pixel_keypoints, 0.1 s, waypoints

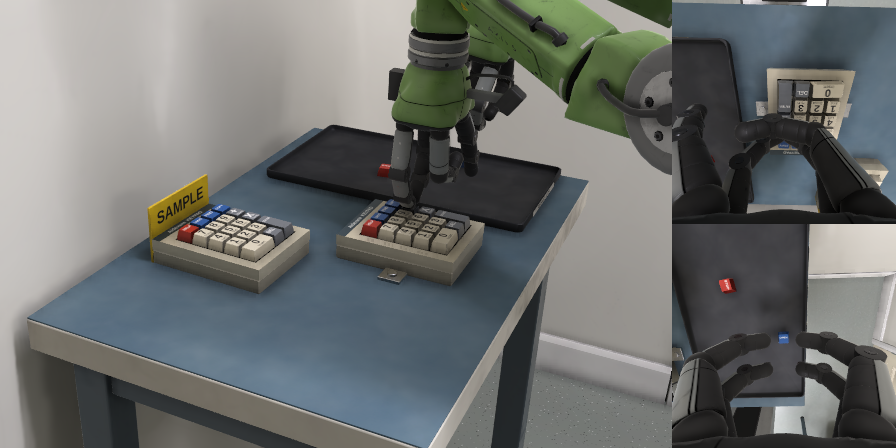R 170 -131 1148, -16 85 49, 44 -39 81, 24, tips 18 -20 131, 18 20 131, -18 20 130, -18 -20 131. L 97 -28 962, -2 89 45, -44 39 -81, 44, tips 18 -29 103, 18 -90 138, -18 -6 146, -18 7 146. Base. Camera 452, 2 -90 -44

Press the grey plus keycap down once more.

R652211501625352502635339499t500500500i500500500m500499500r500500500 L597321506583498506602466502t500500500i500500500m500502500r500497500 B500500500
